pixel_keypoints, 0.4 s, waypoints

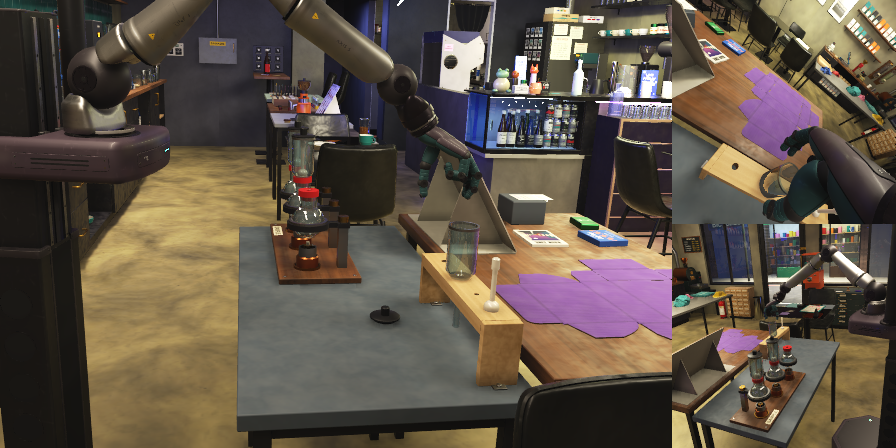R 220 -66 1305, -3 97 26, 99 1 10, 72, tips 15 3 124, 24 90 126, 6 90 125, -10 40 66, -22 39 60. Base. Camera 544, 3 -97 -26

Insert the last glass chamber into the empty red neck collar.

R632386469602476471652478468t500500500i500500500m500500500r500500500l500500500 B500500500
